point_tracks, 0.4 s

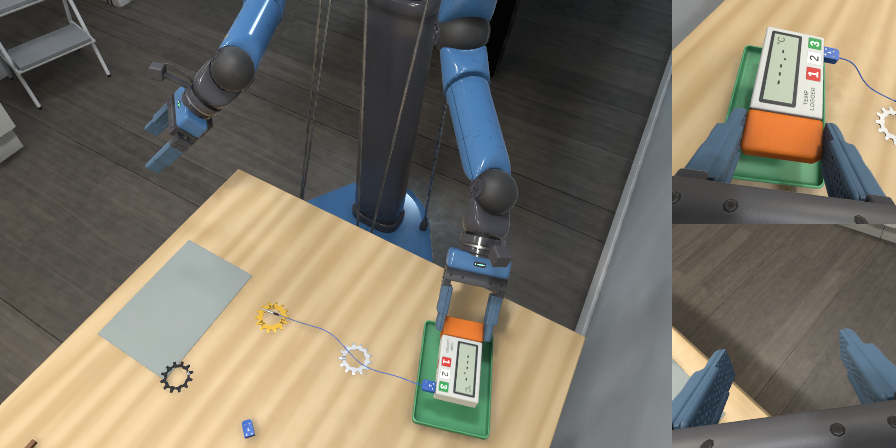R -345 -148 949, -75 53 39, -24 -77 59, 94. L 208 168 812, -19 98 7, -97 -20 13, 66. Base. Camera 820, 1 -61 -79
0: (194.1, 105.8, 0.901)
1: (155.0, 166.4, 0.915)
2: (153.3, 125.6, 0.982)
10: (478.2, 254.3, 0.804)
11: (436.3, 320.0, 0.818)
12: (489.0, 332.1, 0.806)
base: (0.000, 0.000, 0.000)

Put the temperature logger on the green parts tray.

0: (194.2, 105.8, 0.901)
1: (155.0, 166.4, 0.915)
2: (153.3, 125.7, 0.982)
10: (476.0, 256.8, 0.812)
11: (438.0, 323.0, 0.824)
12: (484.2, 333.0, 0.815)
